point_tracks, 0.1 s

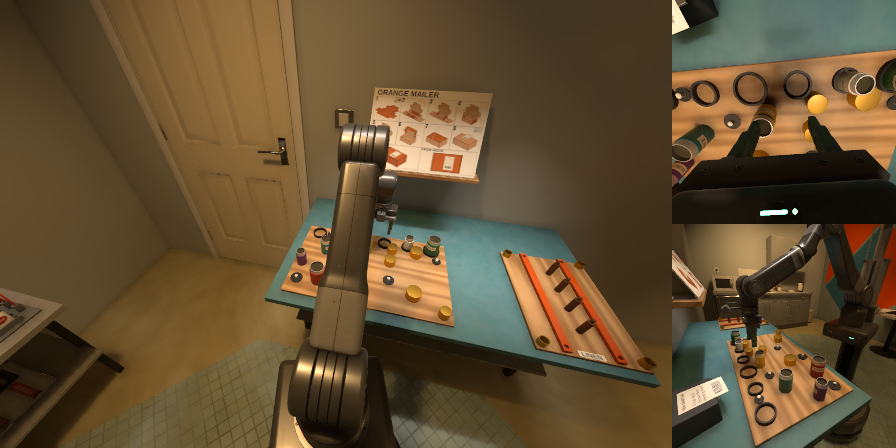R 177 24 996, 0 76 65, 97 15 -18, 68. Base. Camera 1540, 0 -76 -65
0: (381.7, 205.0, 0.919)
1: (367.5, 227.1, 1.004)
2: (389.1, 230.5, 0.988)
base: (0.000, 0.000, 0.000)

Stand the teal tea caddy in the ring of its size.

0: (368.0, 205.5, 0.916)
1: (354.8, 227.6, 1.002)
2: (376.3, 231.0, 0.986)
